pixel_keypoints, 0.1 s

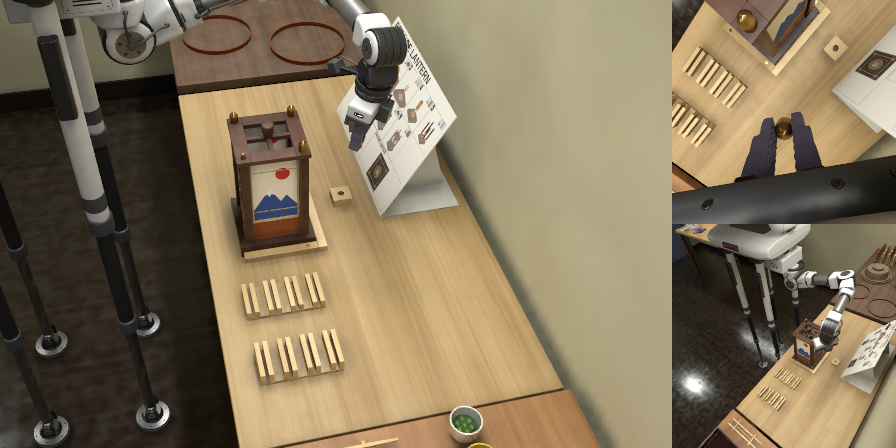R 41 -162 1550, -19 65 73, 37 -64 67, 17. Base. Camera 1275, 2 -71 -70

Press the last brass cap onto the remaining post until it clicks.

R501303494486383494488369492
